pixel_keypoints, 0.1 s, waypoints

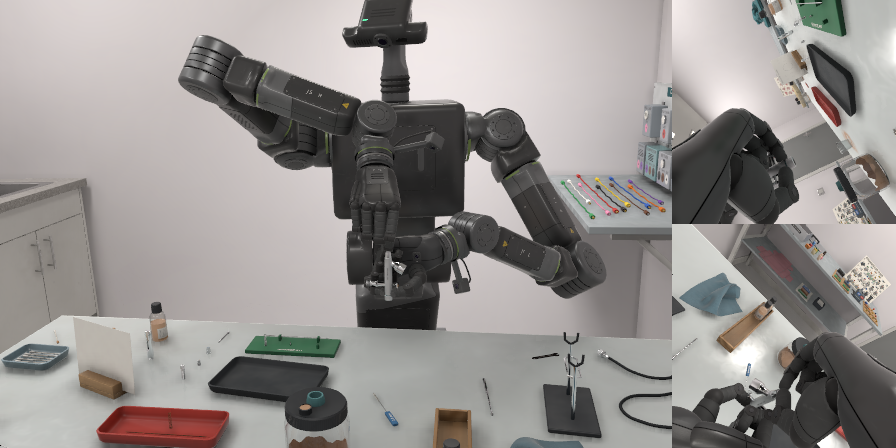R 80 45 974, 2 98 18, -3 18 -98, 0, tips 17 38 106, 19 51 108, 6 43 72, -10 40 64, -21 39 58. L 79 113 986, -36 47 -81, 92 6 -38, 0, tips 18 -35 106, 19 -55 108, 7 -45 63, -10 -43 56, -22 -42 51. Base. Camera 502, -4 -97 -24

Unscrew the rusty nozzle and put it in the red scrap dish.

R546429498546540498552543501t501504499i500497498m500500497r500501497l500501497 L567546500553604500541602500t502480489i505521482m500501500r500501501l501500500 B500500500
